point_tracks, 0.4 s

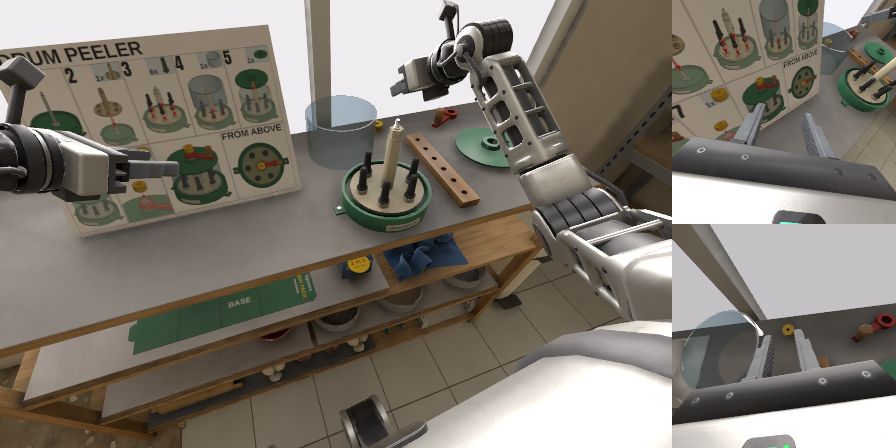R 145 -291 612, -33 -14 93, 91 -31 28, 29. L -268 -90 421, 38 -17 91, 89 35 -31, 52. Base. Head -23 49. Camera 415, 0 -65 -76
0: (440.3, 66.7, 0.500)
1: (392.7, 89.6, 0.605)
2: (411.9, 85.4, 0.619)
10: (48.2, 159.5, 0.312)
11: (170.7, 168.9, 0.410)
12: (137.1, 155.2, 0.432)
base: (0.000, 0.000, 0.000)
head: (-0.396, 0.858)

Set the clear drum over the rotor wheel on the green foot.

0: (440.9, 66.7, 0.500)
1: (393.2, 89.6, 0.605)
2: (412.5, 85.4, 0.619)
10: (49.3, 159.0, 0.313)
11: (171.4, 168.6, 0.411)
12: (137.8, 154.9, 0.433)
base: (0.000, 0.000, 0.090)
